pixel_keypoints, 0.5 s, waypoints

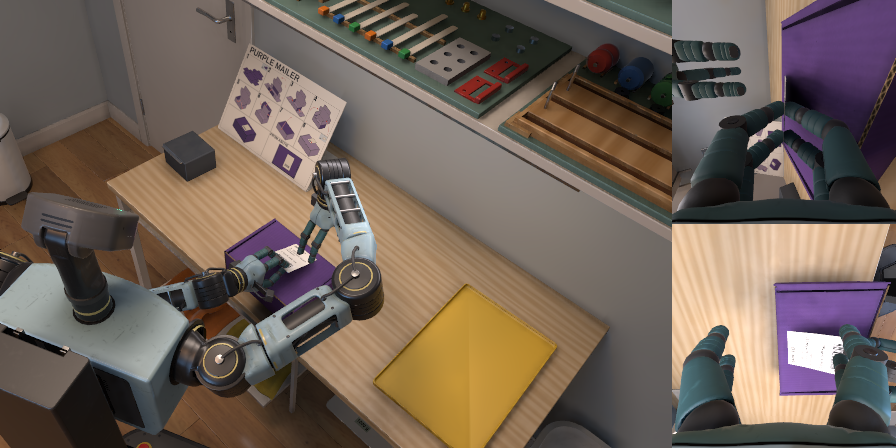R -26 41 1441, -9 68 73, -69 48 -54, 112, tips 19 -66 131, 19 66 131, -19 66 131, -19 -66 131. L -141 96 1437, 60 -22 77, -33 81 49, 0, tips 18 6 130, 19 -5 131, -19 -6 131, -19 5 131. Base. Camera 2031, 8 -68 -73

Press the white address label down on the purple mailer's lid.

R476479544492508541455546542t500500500i500500500m500500500r500500500 L412568498439571506442561510t500492497i500514493m500515492r500484492 B500500500
